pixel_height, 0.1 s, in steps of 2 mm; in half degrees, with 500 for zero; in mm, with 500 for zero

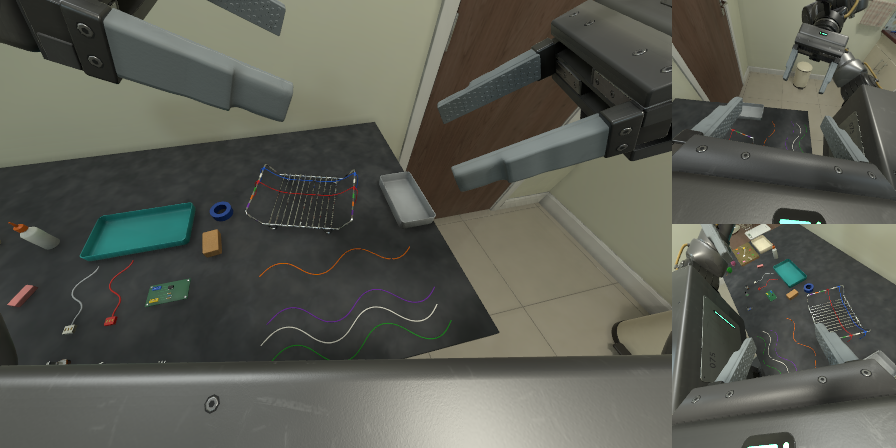R 105 109 169, -79 60 12, 14 -1 99, 83. L -47 53 188, 88 44 17, 15 9 -98, 110. Camera 1261, 0 81 59, 100 0 0

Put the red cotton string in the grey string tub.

R414141562500500494460 L266046604500500500500
